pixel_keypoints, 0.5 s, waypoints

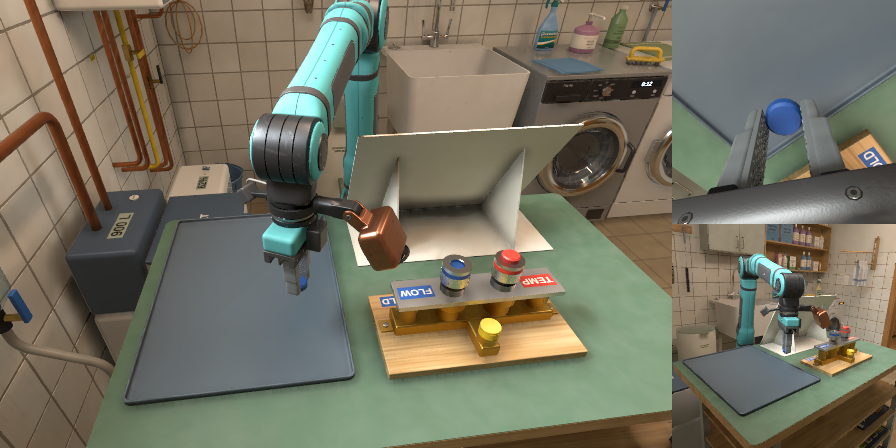R -59 87 660, 0 82 58, 33 -54 77, 26. Base. Camera 1392, 0 -82 -58

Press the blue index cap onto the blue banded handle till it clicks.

R590427426578544441582524429 B500500500
